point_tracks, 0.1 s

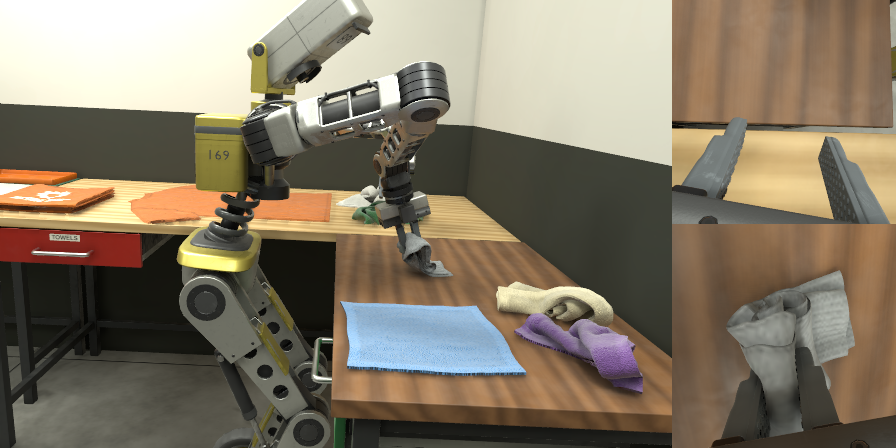R 176 57 1248, 27 92 27, 95 -31 10, 18. L 165 -85 1586, -12 96 -25, -98 -8 17, 55. Base. Camera 1184, 5 -97 -22
0: (399.0, 198.9, 1.216)
1: (403.8, 250.6, 1.246)
2: (419.3, 245.3, 1.250)
10: (395.6, 155.7, 1.616)
11: (378.8, 193.0, 1.592)
12: (404.6, 194.9, 1.579)
base: (0.000, 0.000, 0.000)

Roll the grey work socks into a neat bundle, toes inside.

0: (404.5, 193.0, 1.215)
1: (401.8, 245.5, 1.242)
2: (417.0, 242.8, 1.248)
10: (395.6, 155.6, 1.616)
11: (378.8, 192.9, 1.592)
12: (404.6, 194.8, 1.579)
